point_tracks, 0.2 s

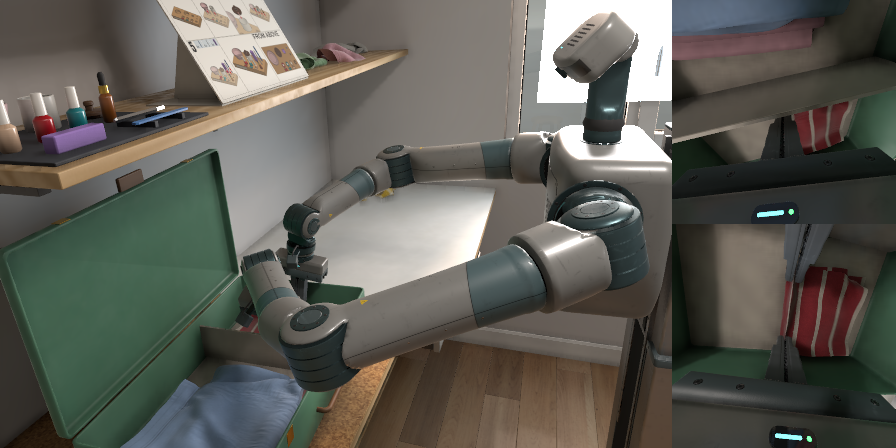R -97 227 1321, -7 90 42, -94 -20 26, 2. L -134 272 1222, 6 70 71, -95 -19 27, 3. Base. Camera 738, -7 -92 -38
0: (298.8, 271.3, 1.271)
1: (300.8, 313.1, 1.318)
2: (292.9, 311.0, 1.324)
10: (270.7, 308.8, 1.137)
11: (273.8, 337.4, 1.225)
12: (282.6, 339.8, 1.219)
base: (0.000, 0.000, 0.000)

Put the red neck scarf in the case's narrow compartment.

0: (298.8, 271.1, 1.271)
1: (300.6, 312.8, 1.319)
2: (293.3, 310.9, 1.324)
10: (270.9, 308.9, 1.137)
11: (274.3, 337.7, 1.224)
12: (282.5, 339.9, 1.219)
base: (0.000, 0.000, 0.001)
